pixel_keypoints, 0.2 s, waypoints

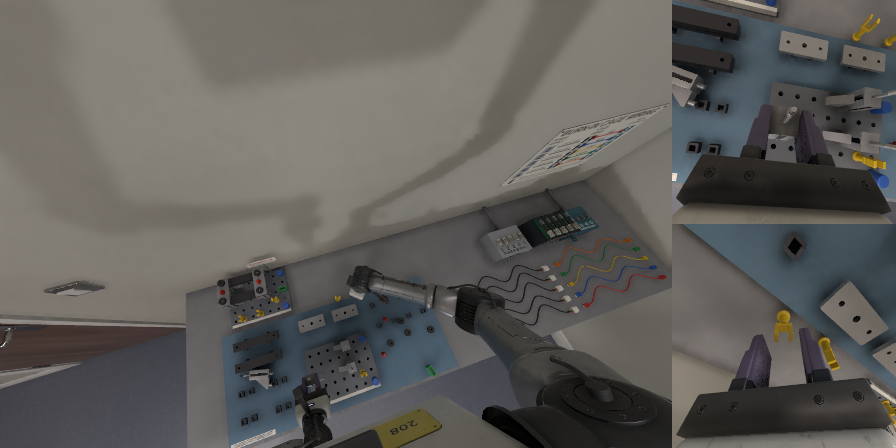R 88 259 899, 0 43 90, -40 83 -40, 36. L -80 511 722, -20 -28 94, 96 -26 12, 30. Base. Camera 1011, 0 -43 -90

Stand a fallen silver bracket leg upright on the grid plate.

R524586500 L480806509478736495472740500 B500500500
